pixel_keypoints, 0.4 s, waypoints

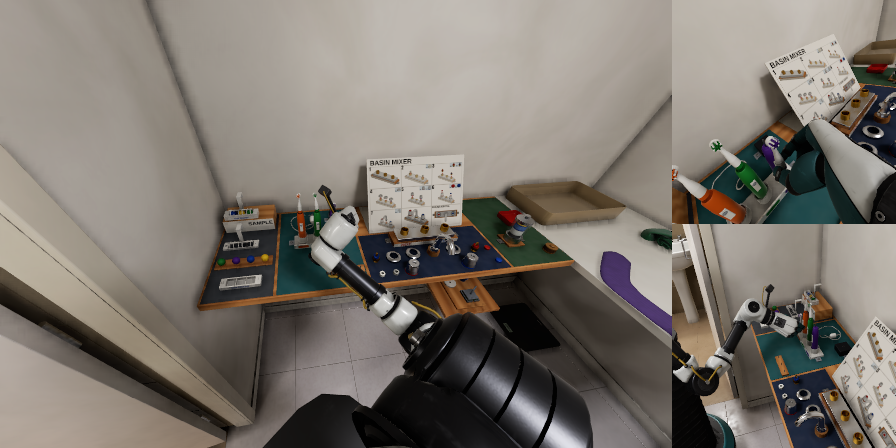R -8 -20 758, -48 10 87, 79 -39 48, 0, tips 15 37 124, 16 59 125, 7 45 63, -10 43 56, -22 42 51. Base. Head -44 39. Camera 636, 1 -77 -64

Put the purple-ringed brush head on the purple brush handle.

R515454538493467530500463535t502517494i503484493m500500500r500500500l500500500 B500500500 E501500
